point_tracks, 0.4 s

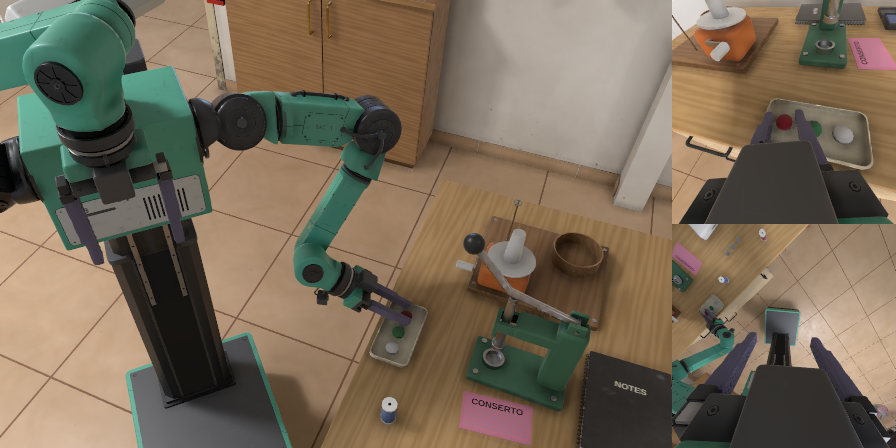R -228 20 686, 0 70 71, -93 27 -26, 80. L 141 181 1233, 83 44 34, -9 71 -70, 32. Camera 1850, 0 -70 -71
0: (107.9, 159.4, 0.601)
1: (179.8, 228.9, 0.699)
2: (91.3, 252.9, 0.673)
10: (356.0, 287.1, 1.192)
11: (403.5, 321.1, 1.215)
12: (403.7, 300.5, 1.252)

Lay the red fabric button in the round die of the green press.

0: (107.6, 159.5, 0.601)
1: (179.6, 228.9, 0.699)
2: (91.1, 252.9, 0.673)
10: (355.9, 286.9, 1.193)
11: (403.3, 314.5, 1.227)
12: (403.4, 306.6, 1.241)
